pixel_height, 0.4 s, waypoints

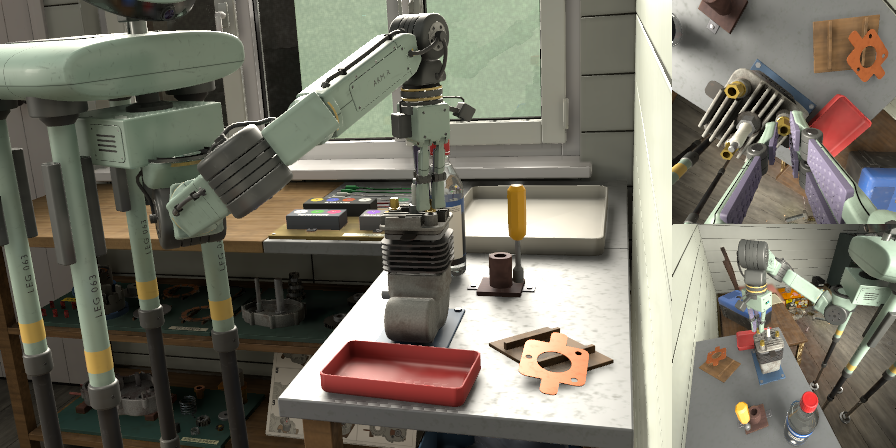R 120 301 1239, 0 100 0, 32 0 -95, 13. Base. Camera 536, -2 26 97, 100 8 0

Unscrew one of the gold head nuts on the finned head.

R426195237500476500496 B500500500
